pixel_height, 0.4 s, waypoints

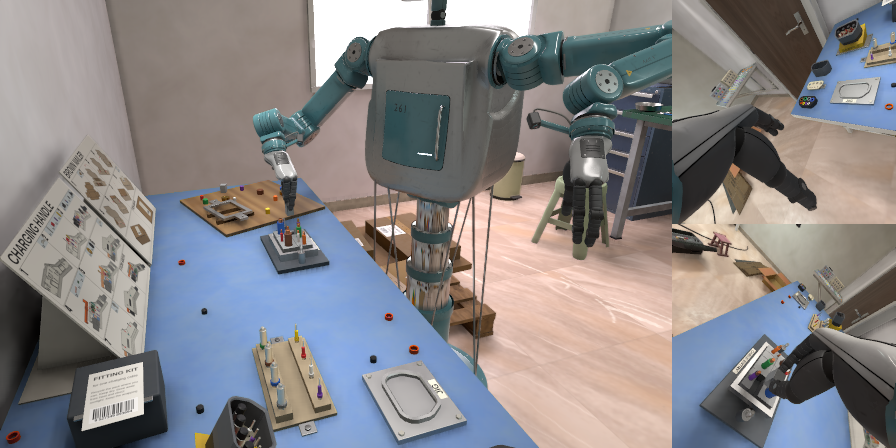R -133 435 1162, 0 100 -1, 35 -1 -94, 5, tips 15 33 124, 15 62 125, 7 44 63. L 384 306 707, 0 100 0, 24 0 97, 96, tips 15 12 123, 21 -106 124, 4 -106 125. Base. Camera 554, -1 39 92, 100 2 0

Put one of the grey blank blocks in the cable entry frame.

R288212094500500500495t500508497i501493498m500500500 L573221248
